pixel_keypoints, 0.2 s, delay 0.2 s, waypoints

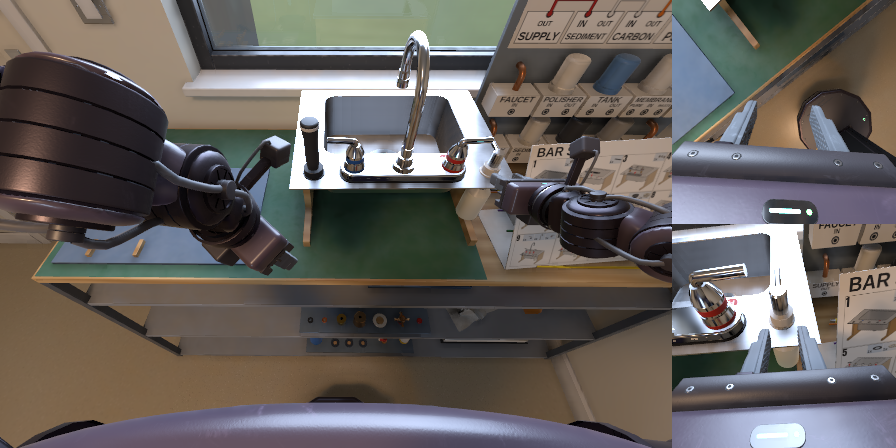R 329 -85 556, 0 -42 91, 100 0 0, 30. L -94 34 430, 16 31 94, 73 60 -32, 60. Base. Head 0 53. Camera 646, 0 -60 -80

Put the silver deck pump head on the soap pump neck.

R751468421676433437721433437 L398495501455559500419508501 B500500500 E501497
